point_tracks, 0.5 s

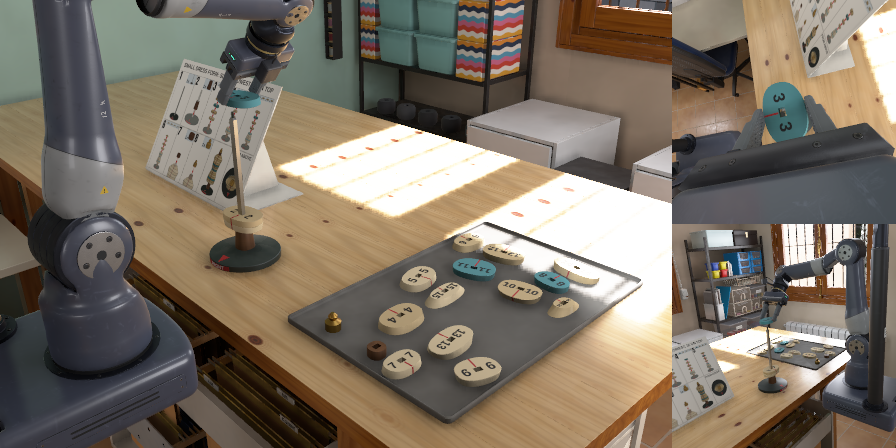R -169 -231 1243, -42 51 75, 72 -31 62, 58. Base. Camera 647, -3 -90 -43
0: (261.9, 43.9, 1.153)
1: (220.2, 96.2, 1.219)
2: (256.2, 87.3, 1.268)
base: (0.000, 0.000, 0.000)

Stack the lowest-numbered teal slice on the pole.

0: (255.8, 48.0, 1.167)
1: (215.6, 99.5, 1.232)
2: (247.9, 90.9, 1.279)
